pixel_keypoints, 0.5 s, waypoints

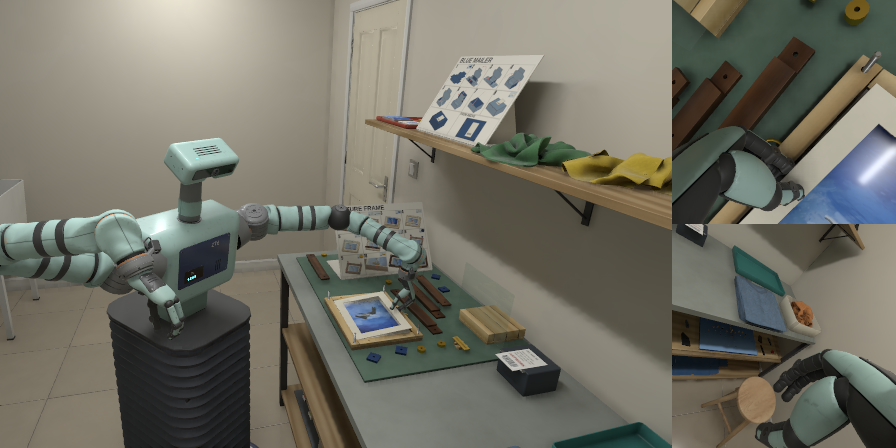R -326 199 849, -5 94 33, 85 21 -48, 33, tips 13 17 105, 20 62 105, 6 62 105. L 200 288 1525, -69 72 4, -66 -61 -44, 2, tips 13 -32 105, 21 -48 107, 5 -46 105. Base. Camera 1635, 5 -94 -33

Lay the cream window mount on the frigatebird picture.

R325569500321647499338660502t500500499m500500500 L573580490552621498561626502t500511499i499491498m500490500 B500500500
